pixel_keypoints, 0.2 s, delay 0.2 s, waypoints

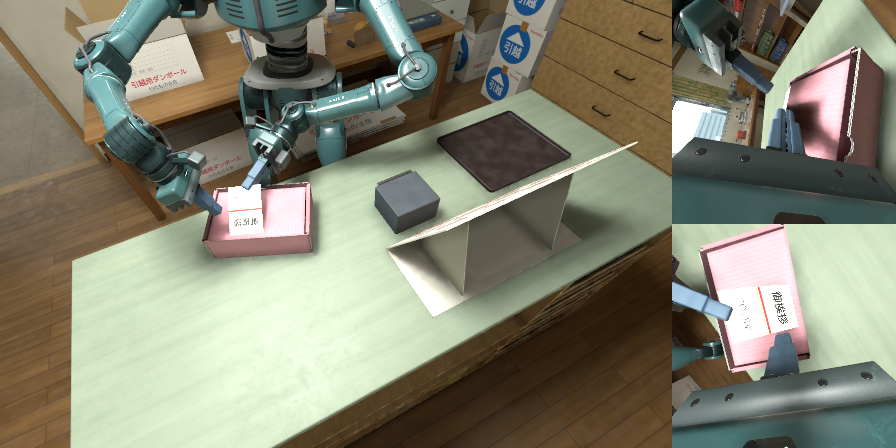R -262 -33 730, 43 53 73, 4 79 -61, 0. L -204 -90 787, -51 83 -23, 3 29 96, 0. Base. Camera 695, -6 -60 -80

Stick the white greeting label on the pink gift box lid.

R366429526405475523403485523 L443391532416451529415448538 B500501500
